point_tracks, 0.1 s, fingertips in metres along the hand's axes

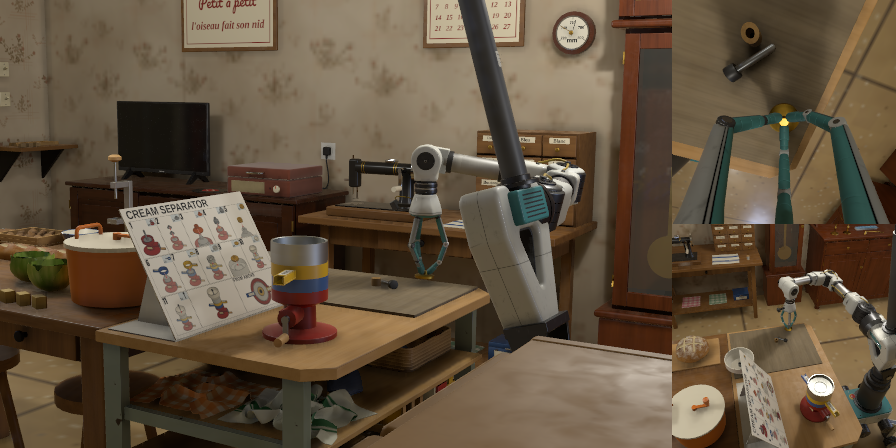R 232 121 2490, -1 99 15, 68 -10 73, 8, tips 0 -10 198, 9 5 199, -10 6 199. Base. Camera 526, 1 -99 -14
0: (424.2, 224.0, 2.472)
1: (419.9, 269.7, 2.479)
2: (426.4, 268.3, 2.500)
3 thumb: (0.000, -0.010, 0.198)
4 index: (0.009, 0.005, 0.199)
5 middle: (-0.010, 0.006, 0.199)
base: (0.000, 0.000, 0.000)

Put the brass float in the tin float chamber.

0: (417.5, 210.5, 2.434)
1: (413.5, 257.0, 2.442)
2: (419.8, 255.7, 2.461)
3 thumb: (0.000, 0.004, 0.193)
4 index: (-0.012, -0.007, 0.189)
5 middle: (0.010, -0.006, 0.190)
